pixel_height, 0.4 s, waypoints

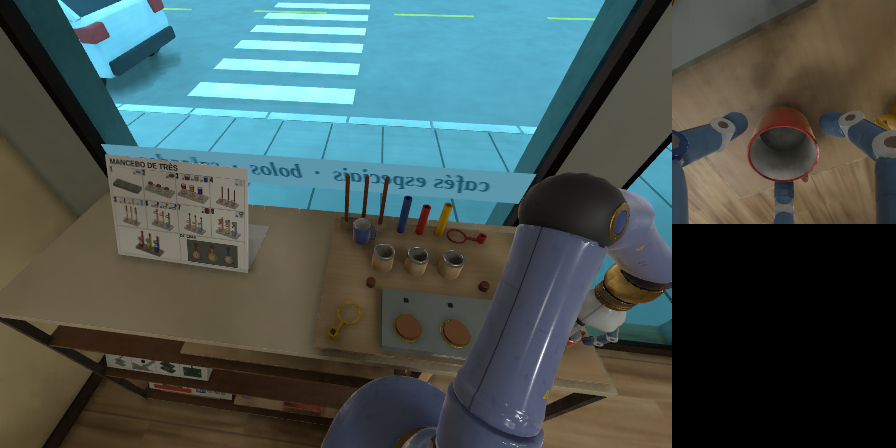R 539 649 286, 1 100 0, 87 0 49, 67, tips 0 -42 146, 35 20 147, -36 21 147. Base. Camera 698, 0 72 70, 100 0 0

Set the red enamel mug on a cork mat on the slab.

R566330049500500500490t500505501i496498500m505497500 B500500500
